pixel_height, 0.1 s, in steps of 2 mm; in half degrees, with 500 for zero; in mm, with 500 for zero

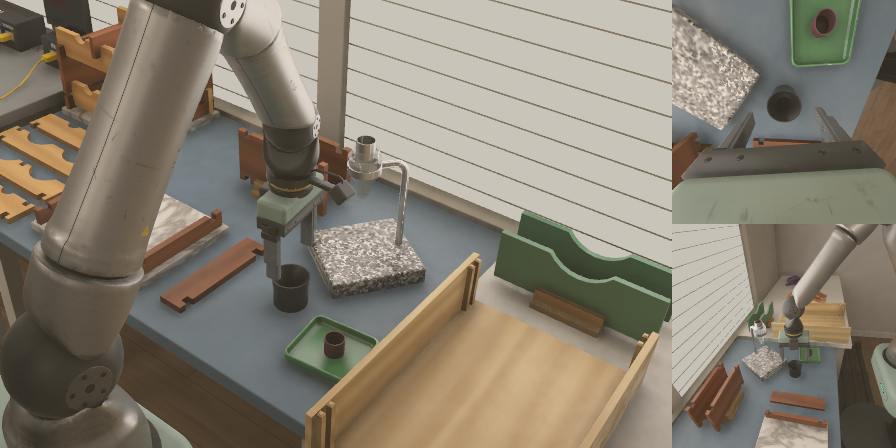R -42 729 941, 0 100 0, -48 0 -88, 86. Camera 1583, 2 58 81, 100 -4 0

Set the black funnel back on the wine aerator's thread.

R290258422500500500491
